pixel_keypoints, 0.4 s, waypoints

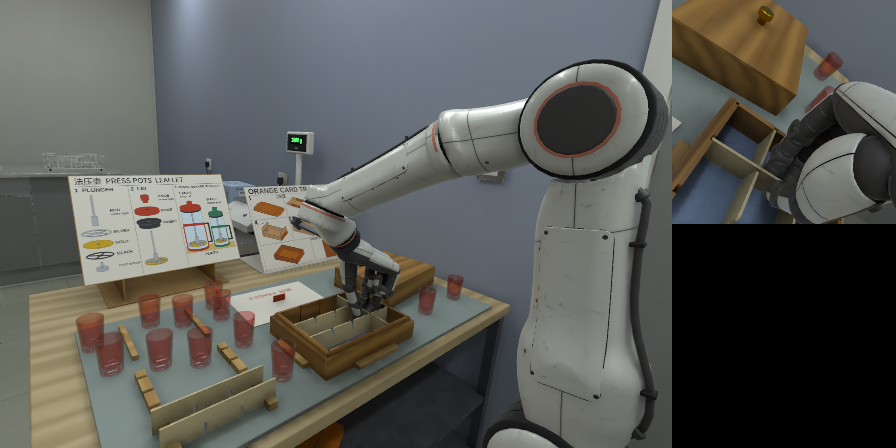R 60 197 803, -3 97 25, 76 -14 63, 0, tips 20 56 177, 34 77 178, 9 77 178, -14 61 79, -31 59 72. Base. Camera 1278, 6 -97 -23

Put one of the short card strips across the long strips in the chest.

R527552500519627496529621504t500494500i500506500m500506500r500498505l501498505 B500500500
